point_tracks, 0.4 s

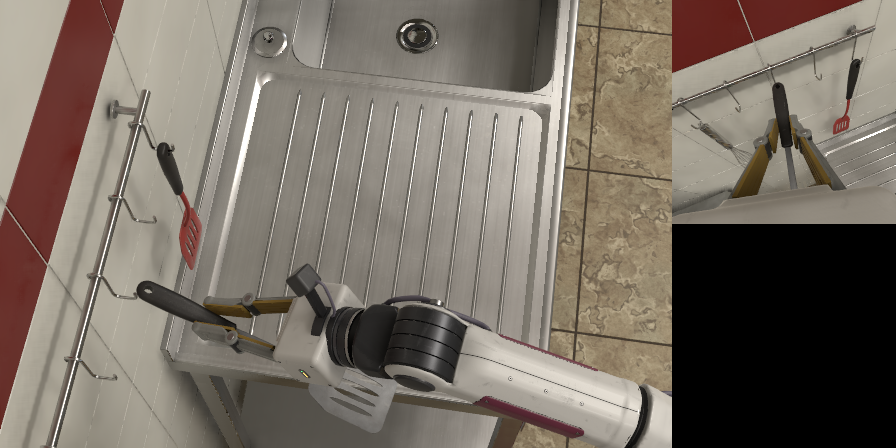R -139 110 1291, -83 -5 56, 35 -83 43, 21. Camera 1761, -4 -42 -91
0: (298.3, 329.4, 1.224)
1: (207.2, 333.6, 1.282)
2: (221.2, 303.1, 1.300)

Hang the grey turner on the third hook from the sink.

0: (285.1, 326.8, 1.226)
1: (199.3, 324.4, 1.291)
2: (206.2, 309.4, 1.299)
